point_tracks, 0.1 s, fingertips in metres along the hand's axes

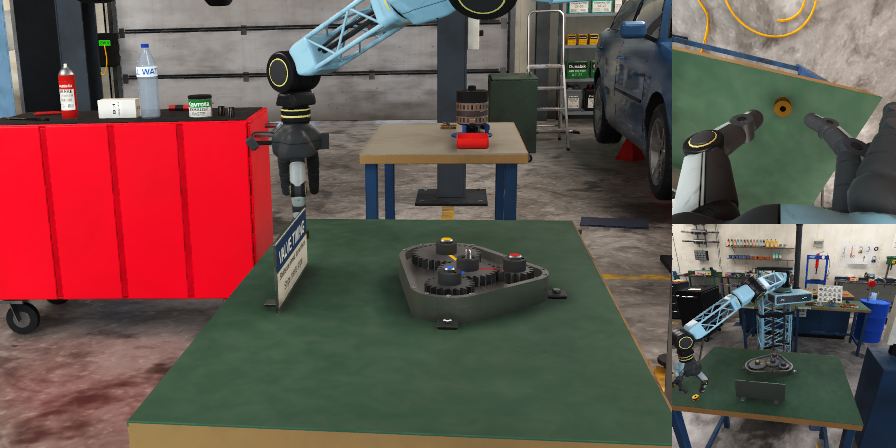R -75 -34 1758, 3 97 24, -2 -24 97, 56, tips 0 -41 175, 30 124 157, 0 38 178, -30 125 157. Camera 446, -3 -97 -24
0: (296.3, 148.7, 1.728)
1: (298.4, 210.8, 1.721)
2: (299.0, 202.6, 1.794)
3 thumb: (0.000, -0.041, 0.175)
4 index: (0.030, 0.124, 0.157)
5 middle: (0.000, 0.038, 0.178)
6 ring: (-0.030, 0.125, 0.157)

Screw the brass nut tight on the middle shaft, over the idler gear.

0: (297.3, 156.9, 1.730)
1: (299.2, 218.5, 1.728)
2: (299.7, 210.7, 1.793)
3 thumb: (0.000, -0.037, 0.176)
4 index: (0.030, 0.124, 0.158)
5 middle: (0.000, 0.032, 0.178)
6 ring: (-0.030, 0.124, 0.157)
